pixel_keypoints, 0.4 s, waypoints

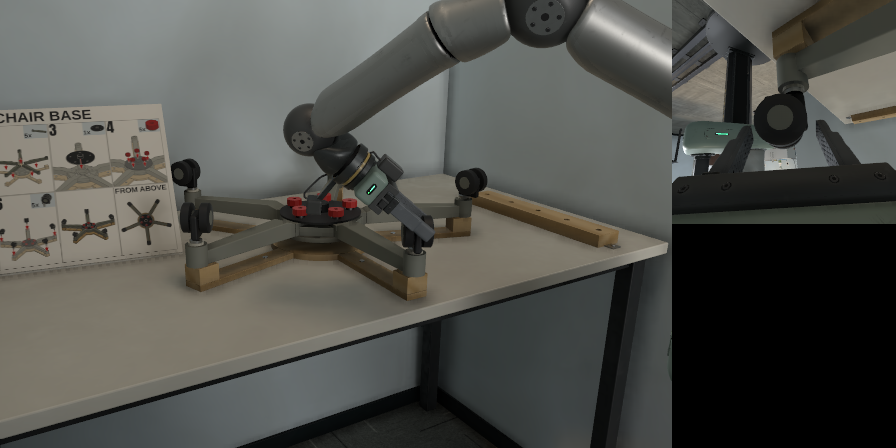R 131 -1 1001, 76 61 21, -1 -30 95, 71. Camera 427, 1 -95 -30

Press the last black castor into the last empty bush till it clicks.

R548370469616464449600431489
